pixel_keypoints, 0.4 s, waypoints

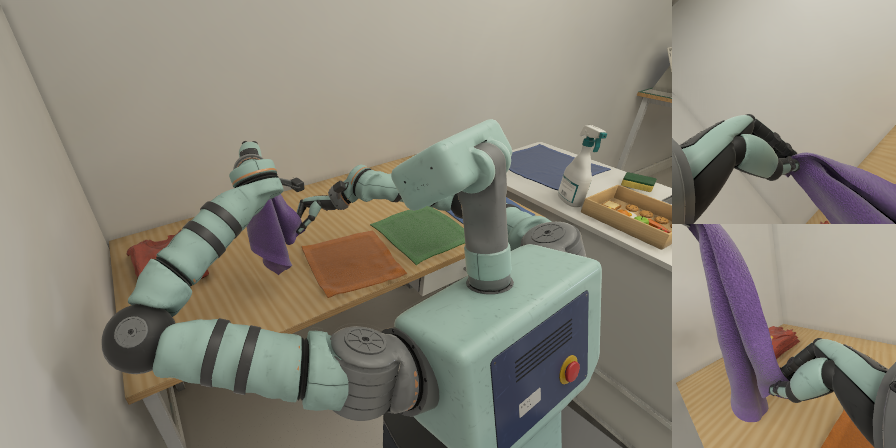R -97 11 985, -51 85 -12, -73 -36 58, 0, tips 12 32 105, 18 41 105, 4 41 105. L -179 -120 845, -19 25 95, 26 95 -19, 0, tips 13 -31 105, 18 -43 106, 6 -43 104. Base. Camera 1523, -4 -84 -55

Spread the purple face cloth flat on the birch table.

R486439475464504485459499485t505536479i496476486m501488493 L409391495412437493410425495t504465481i496525486m499508495 B500500500
